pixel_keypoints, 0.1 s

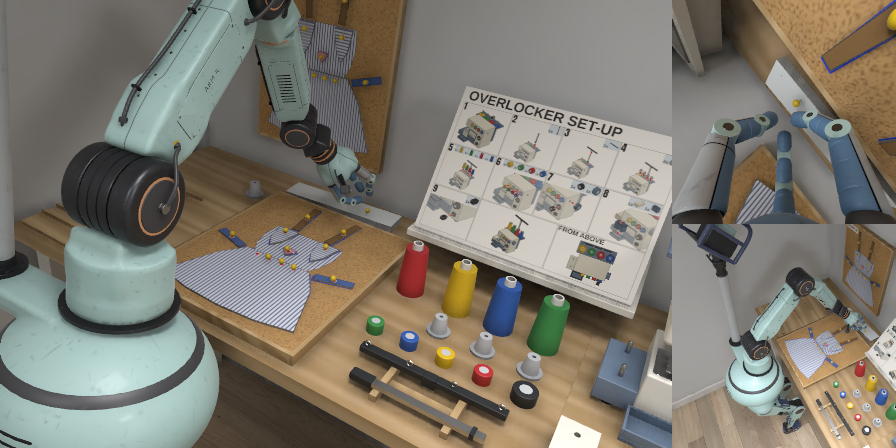R 59 -73 1375, 53 51 68, -82 12 56, 18, tips 0 -17 146, 14 9 147, -14 9 146. Base. Camera 668, 9 -87 -49

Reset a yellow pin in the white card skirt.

R500404502533451500518452504t500500500i500501500m500500500 B500500500
